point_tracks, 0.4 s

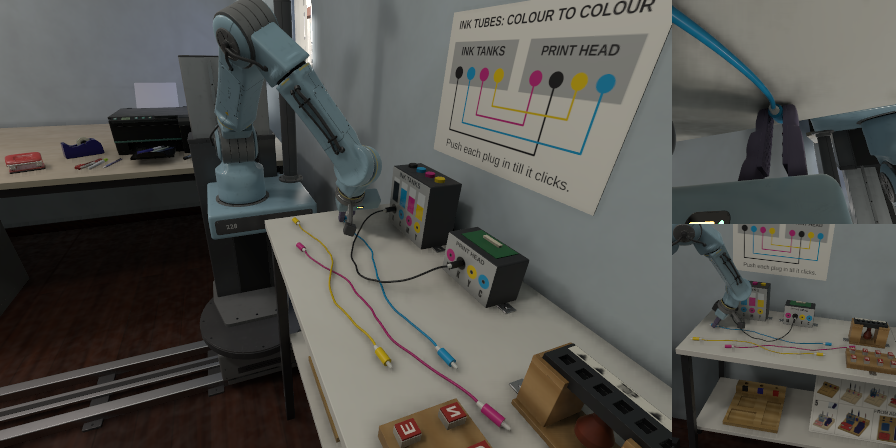R 20 -18 855, -14 54 83, -97 10 -23, 11. Camera 388, 2 -89 -46
0: (350.8, 186.7, 0.755)
1: (348.3, 215.3, 0.858)
2: (336.8, 216.5, 0.851)

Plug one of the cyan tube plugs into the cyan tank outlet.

0: (351.0, 179.3, 0.747)
1: (346.5, 209.2, 0.849)
2: (339.0, 210.0, 0.844)
